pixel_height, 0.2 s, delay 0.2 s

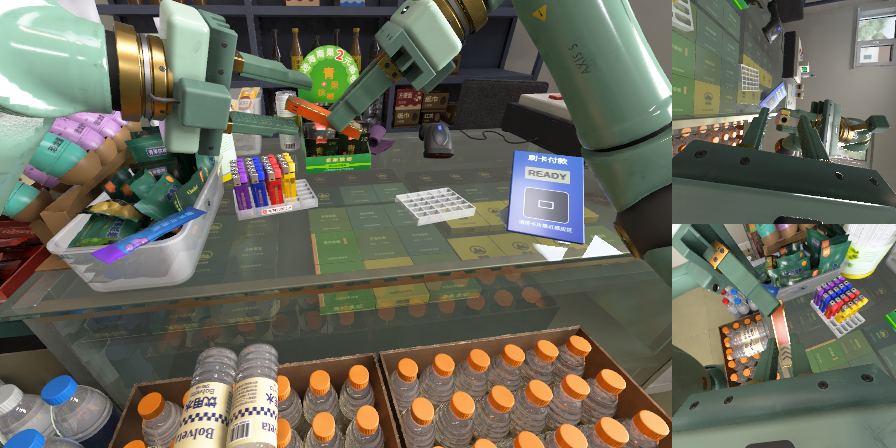R 5 79 340, -70 71 7, 4 -6 100, 17. L -48 69 336, 81 26 53, 36 -93 -10, 41. Camera 292, 0 55 83, 100 0 0

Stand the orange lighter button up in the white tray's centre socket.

R340112213500500500483 L301105220500500499500
